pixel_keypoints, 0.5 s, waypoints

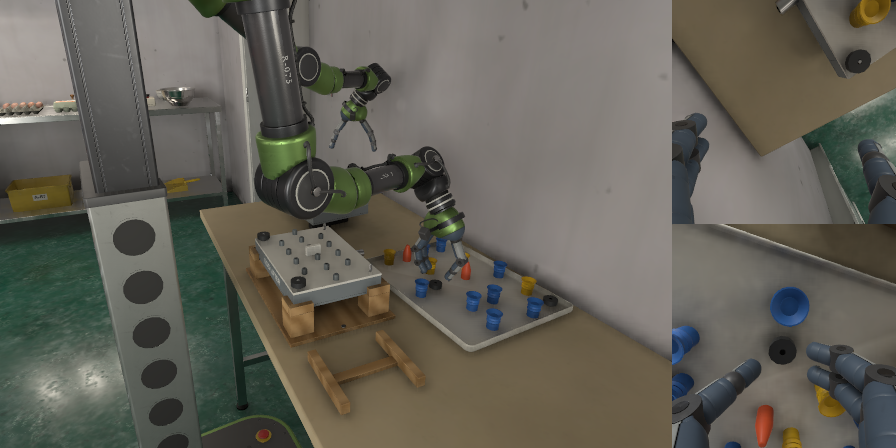R 230 104 1008, -4 91 41, -76 -29 58, 39, tips 0 -29 145, 12 28 146, -12 28 146. L 59 -272 1541, -1 92 39, -98 -8 16, 126, tips 0 75 145, 12 -74 147, -12 -74 147. Base. Camera 535, 1 -92 -38

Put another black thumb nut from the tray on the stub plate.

R606515512609590514589578509t500500500i500500500m500500500 L517329500 B500500500
